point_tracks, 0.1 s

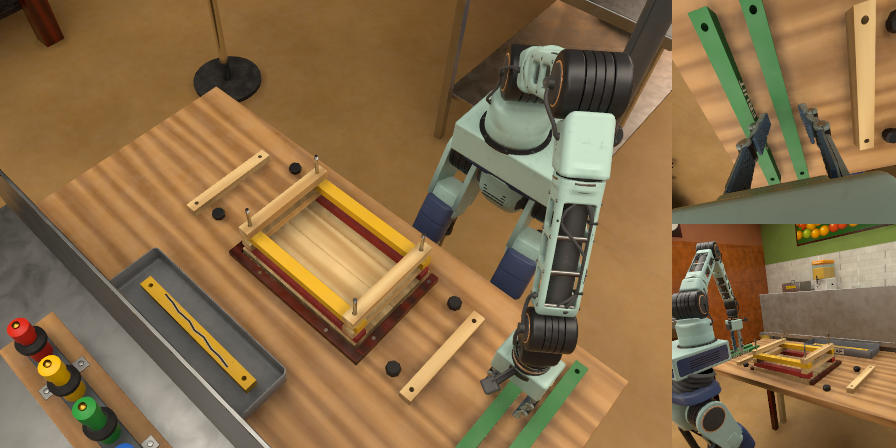R 315 319 1123, 1 58 81, -72 -57 41, 52. Base. Camera 1154, -1 -58 -81
0: (521.3, 370.8, 1.026)
1: (521.8, 409.1, 1.109)
2: (489.5, 382.5, 1.138)
base: (0.000, 0.000, 0.000)

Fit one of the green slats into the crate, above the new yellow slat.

0: (518.7, 375.6, 1.040)
1: (519.4, 413.0, 1.124)
2: (487.5, 386.7, 1.153)
